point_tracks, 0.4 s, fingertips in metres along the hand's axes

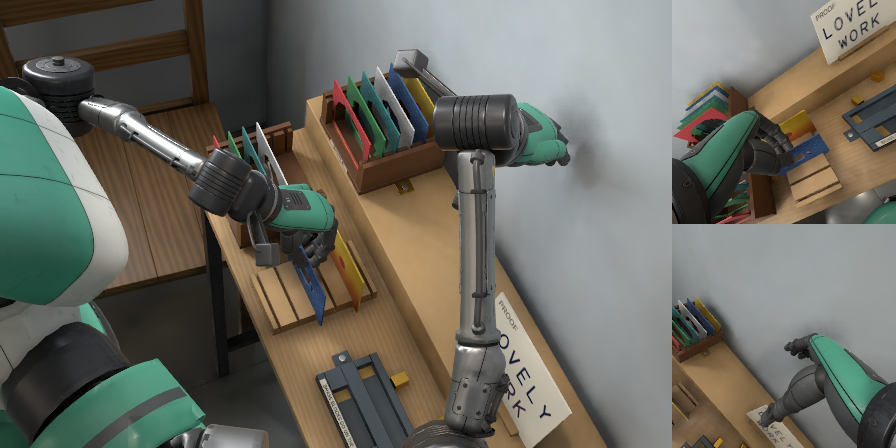R 180 -59 1095, -7 51 86, 74 -55 38, 96, tips 15 -12 123, 21 106 124, 4 106 125, -13 107 122, -28 104 102. L -37 46 1312, -2 60 80, -91 31 -26, 0, tips 15 -39 125, 21 -54 125, 4 -53 126, -13 -52 123, -28 -50 109. Camera 1254, 7 -51 -86
0: (521.4, 104.1, 0.992)
1: (460.4, 197.8, 1.073)
2: (531.1, 143.1, 1.117)
3 thumb: (0.015, -0.012, 0.123)
4 index: (0.021, 0.106, 0.124)
5 middle: (0.004, 0.106, 0.125)
6 ring: (-0.013, 0.107, 0.122)
7 little: (-0.028, 0.104, 0.102)
10: (307.0, 202.4, 1.216)
11: (300.2, 259.6, 1.310)
12: (314.0, 254.8, 1.315)
13 thumb: (0.015, -0.039, 0.125)
14 index: (0.021, -0.054, 0.125)
15 middle: (0.004, -0.053, 0.126)
16 ring: (-0.013, -0.052, 0.123)
17 little: (-0.028, -0.050, 0.109)

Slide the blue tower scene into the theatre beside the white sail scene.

0: (521.5, 104.1, 0.992)
1: (460.5, 197.8, 1.073)
2: (531.1, 143.2, 1.117)
10: (306.4, 163.5, 1.157)
11: (299.5, 226.4, 1.251)
12: (313.9, 221.5, 1.256)
13 thumb: (0.015, -0.045, 0.124)
14 index: (0.021, -0.053, 0.125)
15 middle: (0.004, -0.052, 0.125)
16 ring: (-0.013, -0.049, 0.122)
